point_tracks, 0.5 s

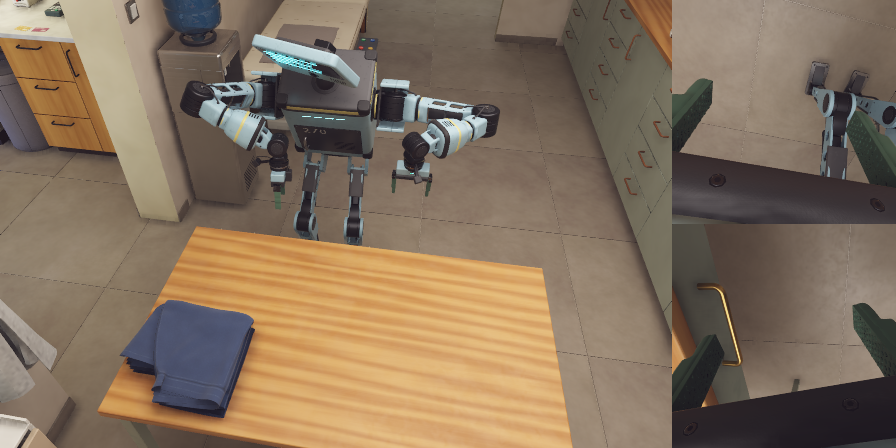R -205 -94 1813, -3 86 51, 3 -51 86, 104. L 268 -120 1781, 3 66 75, -98 -11 13, 108. Base. Camera 2033, 0 -72 -69
0: (278.1, 167.5, 1.751)
1: (277.0, 205.6, 1.759)
2: (281.3, 189.7, 1.866)
10: (412.4, 164.7, 1.691)
11: (391.6, 187.9, 1.789)
12: (427.2, 191.6, 1.772)
base: (0.000, 0.000, 0.000)

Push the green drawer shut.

0: (271.5, 161.8, 1.739)
1: (271.5, 200.4, 1.756)
2: (275.1, 181.6, 1.862)
10: (412.4, 164.7, 1.691)
11: (391.6, 187.9, 1.789)
12: (427.2, 191.5, 1.772)
